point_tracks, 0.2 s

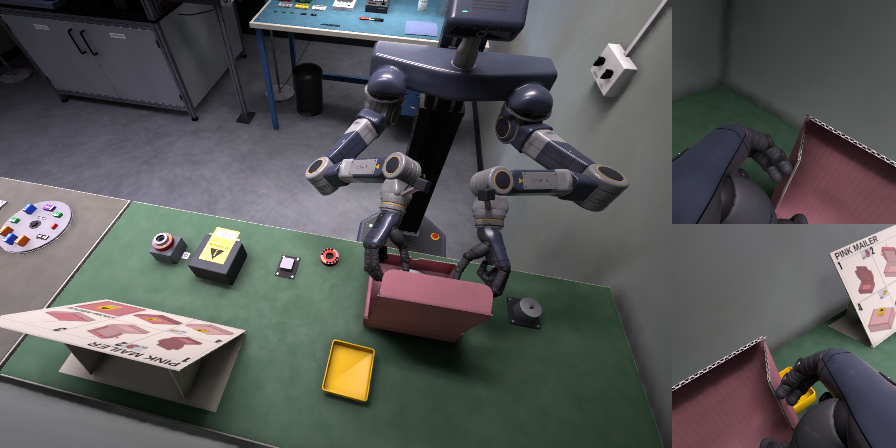R 132 109 697, 36 93 12, -88 38 -29, 40, tips 15 19 125, 22 73 124, 6 75 125, -10 40 66, -22 39 59. L 291 136 680, -60 77 23, -63 -63 45, 39, tips 15 -19 124, 22 -74 124, 6 -74 126, -10 -41 65, -22 -39 59. Base. Camera 1699, 1 -59 -81
0: (375.3, 222.1, 0.682)
1: (404.2, 265.9, 0.705)
2: (382.4, 277.0, 0.688)
3: (0.015, 0.019, 0.125)
4: (0.022, 0.073, 0.124)
5: (0.006, 0.075, 0.125)
6: (-0.010, 0.040, 0.066)
7: (-0.022, 0.039, 0.059)
10: (506.6, 243.7, 0.653)
11: (456.1, 275.3, 0.694)
12: (478.4, 294.7, 0.667)
13: (0.015, -0.019, 0.124)
14: (0.022, -0.074, 0.124)
15: (0.006, -0.074, 0.126)
16: (-0.010, -0.041, 0.065)
17: (-0.022, -0.039, 0.059)
base: (0.000, 0.000, 0.000)

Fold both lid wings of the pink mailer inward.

0: (375.2, 222.8, 0.682)
1: (403.9, 266.3, 0.706)
2: (384.3, 277.0, 0.689)
4: (0.022, 0.063, 0.124)
7: (-0.022, 0.039, 0.060)
10: (505.9, 244.3, 0.653)
11: (456.1, 276.0, 0.693)
12: (475.6, 293.6, 0.669)
14: (0.023, -0.062, 0.123)
15: (0.007, -0.073, 0.126)
16: (-0.010, -0.040, 0.066)
